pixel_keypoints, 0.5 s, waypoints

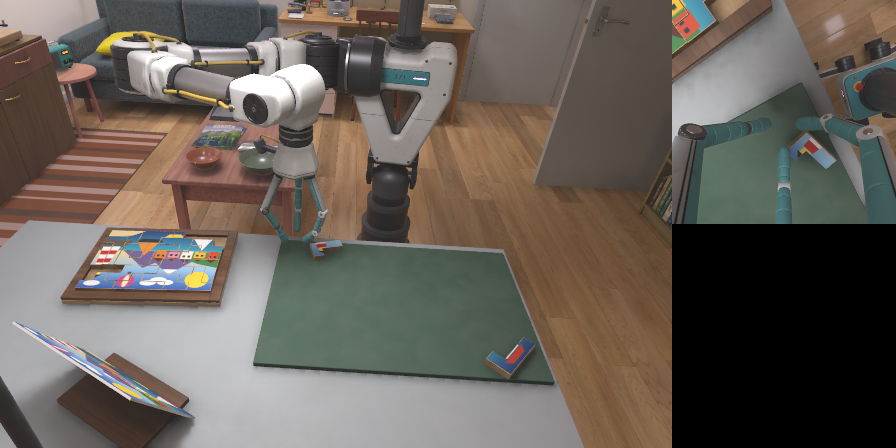R -80 20 926, -5 82 58, 87 -24 42, 33, tips 0 -23 200, 20 11 199, -19 11 199. Base. Camera 615, 4 -82 -58

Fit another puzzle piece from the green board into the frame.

R483446522469526520494515522t500500501i500500500m500500500 B500501500
